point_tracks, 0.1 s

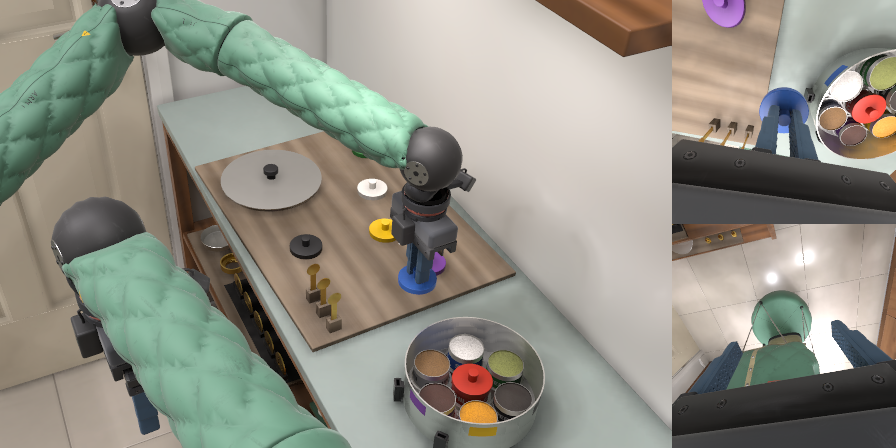R -228 179 906, -1 77 63, 45 57 -69, 110. L 126 72 1239, -1 77 63, 46 57 -68, 14. Base. Camera 975, 1 -77 -63
0: (114.4, 306.2, 0.830)
1: (116.7, 343.1, 0.950)
2: (149.0, 424.6, 0.861)
10: (423.6, 208.3, 1.163)
11: (422.9, 276.3, 1.227)
12: (411.3, 262.8, 1.251)
base: (0.000, 0.000, 0.000)

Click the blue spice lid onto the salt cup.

0: (114.4, 306.3, 0.829)
1: (116.7, 343.2, 0.950)
2: (149.0, 424.8, 0.861)
10: (451.7, 225.1, 1.135)
11: (447.4, 290.9, 1.204)
12: (439.9, 282.5, 1.218)
